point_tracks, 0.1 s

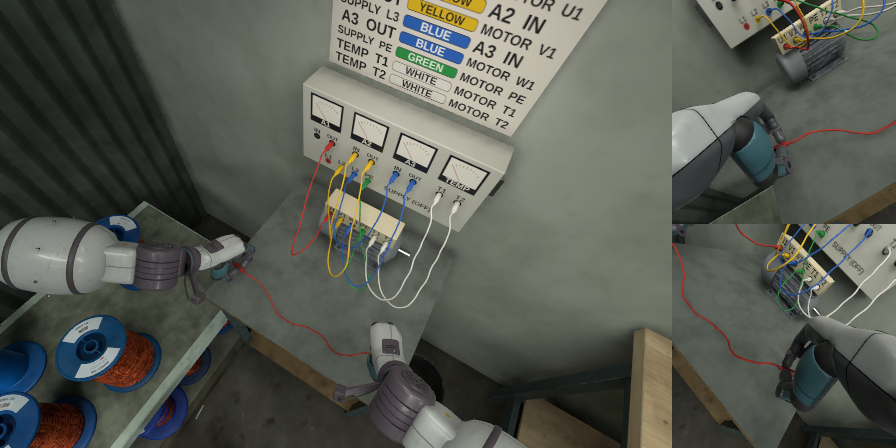R 92 308 766, -4 55 83, 16 -82 55, 0, tips 24 44 133, 27 70 135, 9 56 79. L -258 120 881, 6 50 87, -59 72 -37, 0, tips 24 -44 133, 27 -70 135, 9 -55 79. Base. Camera 879, 8 -53 -85
0: (382.6, 341.2, 0.666)
1: (373.7, 358.4, 0.760)
2: (374.5, 349.6, 0.772)
3: (0.024, 0.044, 0.133)
4: (0.027, 0.070, 0.135)
5: (0.009, 0.056, 0.079)
10: (223.5, 248.4, 0.777)
11: (236.9, 270.3, 0.877)
12: (242.0, 264.6, 0.885)
13: (0.024, -0.044, 0.133)
14: (0.027, -0.070, 0.135)
15: (0.009, -0.055, 0.079)
base: (0.000, 0.000, 0.000)

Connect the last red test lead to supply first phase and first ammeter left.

0: (380.5, 330.6, 0.637)
1: (374.0, 351.6, 0.729)
2: (373.8, 342.4, 0.740)
3: (0.025, 0.049, 0.131)
4: (0.028, 0.066, 0.133)
10: (221.6, 248.0, 0.761)
11: (241.6, 268.9, 0.862)
12: (247.0, 263.2, 0.867)
13: (0.025, -0.049, 0.130)
14: (0.028, -0.066, 0.133)
